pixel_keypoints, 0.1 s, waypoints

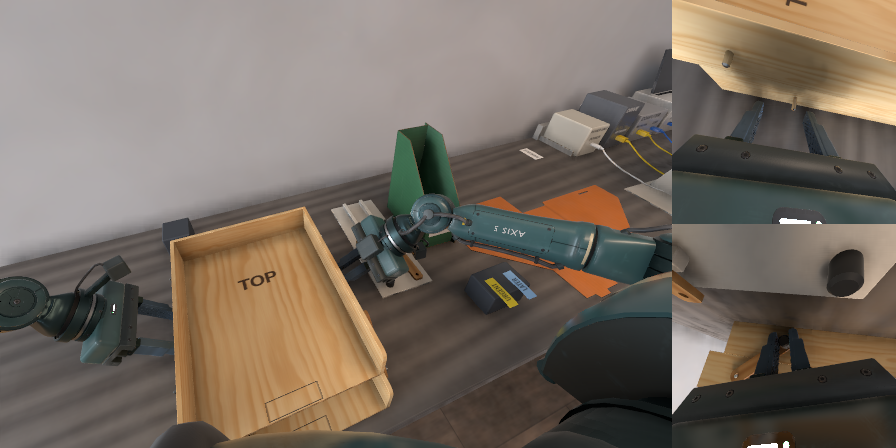R 8 96 593, -72 55 43, 37 83 -42, 15. L -267 178 520, 61 39 70, 39 62 -68, 56. Base. Head -23 42. Camera 497, 0 -74 -67

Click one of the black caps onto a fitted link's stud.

R554525501499556504508590495 L258638500 B500500500
